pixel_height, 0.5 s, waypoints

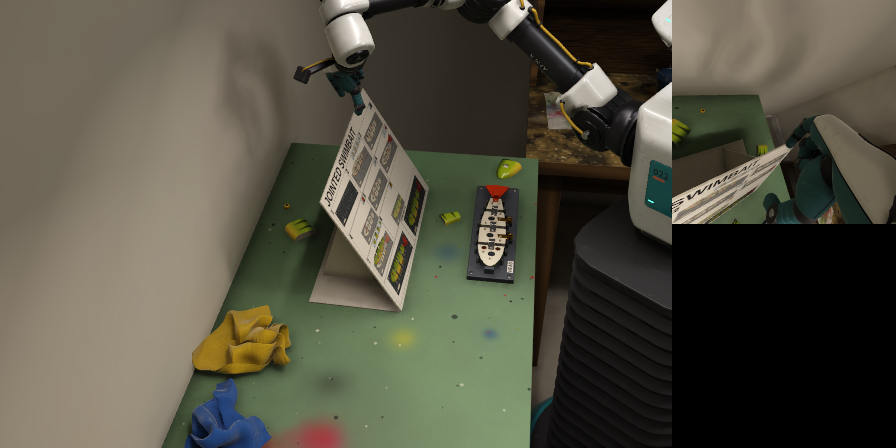R -21 888 1490, 25 96 11, -42 0 91, 42, tips 15 8 118, 15 86 119, 6 43 74, -10 40 66, -22 39 59. Base. Camera 1226, -3 63 78, 100 5 0

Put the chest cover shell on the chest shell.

R349102338t500500500i500500500m500500500r500501499l500500500 B520428575
